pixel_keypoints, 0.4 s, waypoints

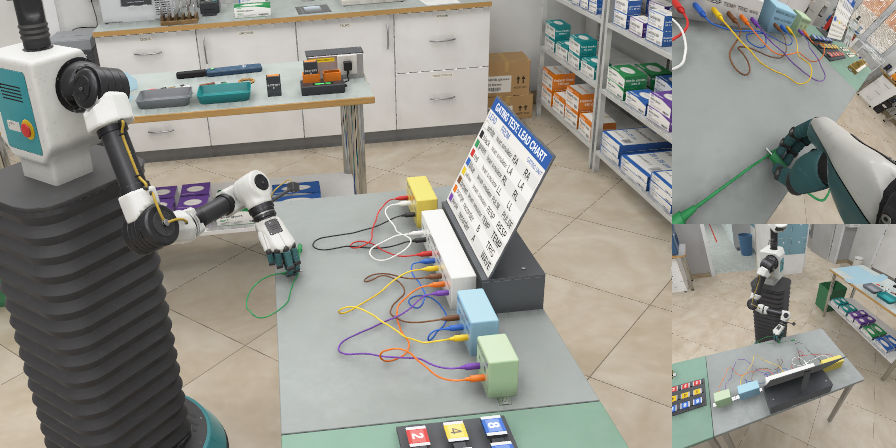R -119 112 1951, 13 87 47, 48 36 -80, 6, tips 17 40 123, 23 65 124, 6 59 125, -10 40 63, -21 39 56. Base. Camera 969, -6 -90 -44

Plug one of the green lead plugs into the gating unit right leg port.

R444499498450559497453564500t500516493i499493498m500489495r500500496l500500497 B500500500
